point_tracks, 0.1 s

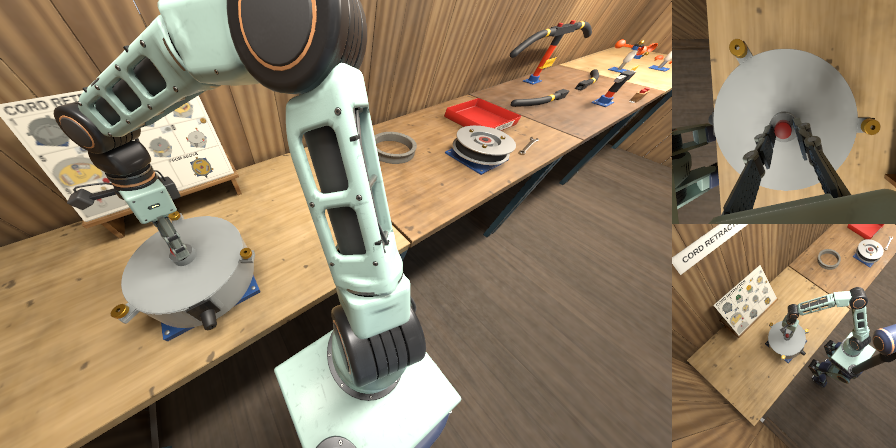R -376 51 527, -10 71 70, -73 -53 43, 33. Base. Camera 1461, 0 -64 -77
0: (151.3, 205.9, 0.444)
1: (180.2, 251.4, 0.516)
2: (170.6, 238.5, 0.539)
base: (0.000, 0.000, 0.000)

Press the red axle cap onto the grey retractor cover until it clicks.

0: (151.0, 206.0, 0.443)
1: (182.6, 255.0, 0.509)
2: (168.1, 235.5, 0.544)
